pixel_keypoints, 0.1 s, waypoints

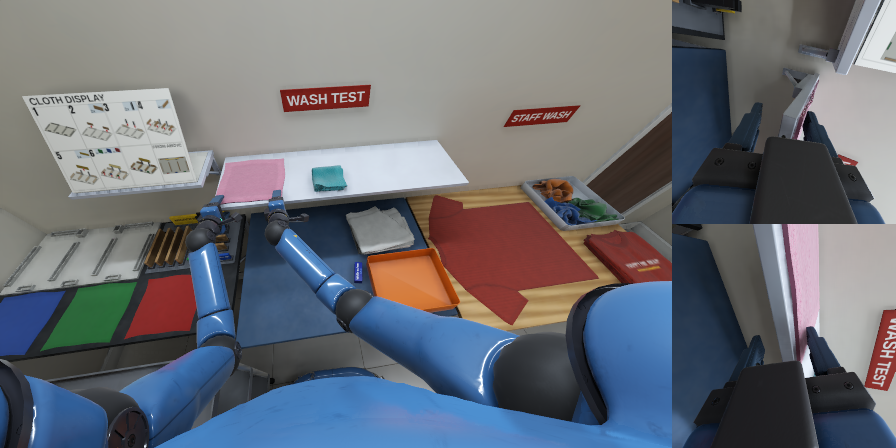R -218 -88 857, -19 -51 84, -7 -84 -53, 62. L -426 -67 841, -15 -52 84, -5 -84 -53, 60. Base. Head -6 52. Camera 1761, 0 -62 -79

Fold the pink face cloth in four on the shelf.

R442487502445478501440450501 L376497501384460505390484498 B500499500 E500500
